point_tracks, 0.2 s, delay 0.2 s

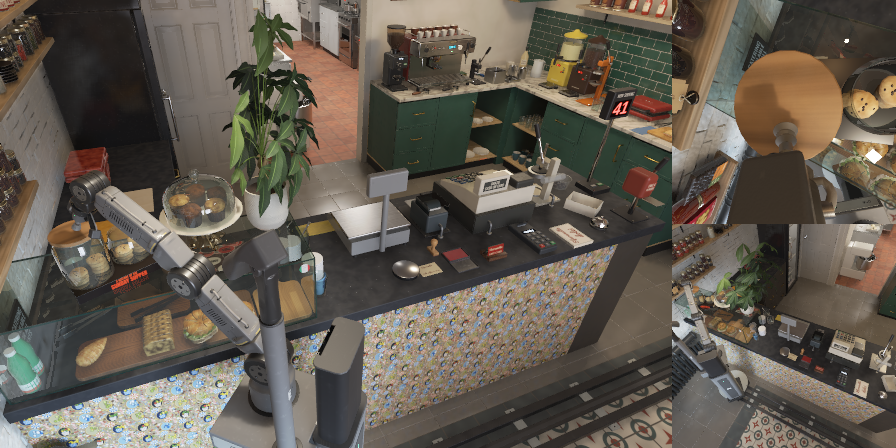R -759 10 1262, -57 54 62, 52 -34 78, 40. Base. Camera 1256, 0 -82 -57
0: (83.8, 203.0, 1.187)
1: (64.9, 230.1, 1.239)
2: (85.3, 222.9, 1.285)
base: (0.000, 0.000, 0.000)

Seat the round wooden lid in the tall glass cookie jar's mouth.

0: (81.0, 205.0, 1.196)
1: (58.1, 226.6, 1.246)
2: (80.8, 224.3, 1.292)
